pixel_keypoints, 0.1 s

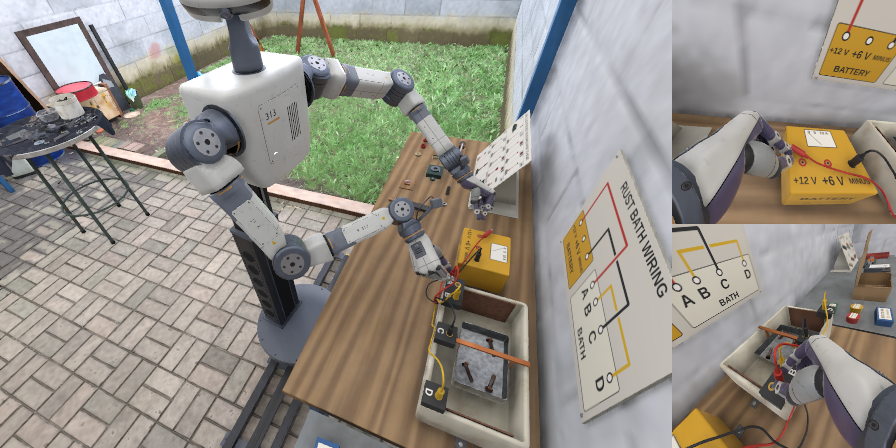R 314 137 857, 74 54 40, -13 70 -70, 2, tips 15 35 124, 16 60 125, 7 45 64, -10 42 56, -22 42 51. L 493 -26 1055, -6 100 -1, -99 -5 13, 0, tips 15 -39 124, 18 -50 125, 6 -44 72, -10 -40 64, -22 -40 58. Base. Camera 891, -5 -72 -69

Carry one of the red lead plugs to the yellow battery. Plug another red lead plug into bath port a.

R593542499619572498619579505t501507498i501493498r500500501l501500500 L645434500t500496499i500499500m500500500l500500500
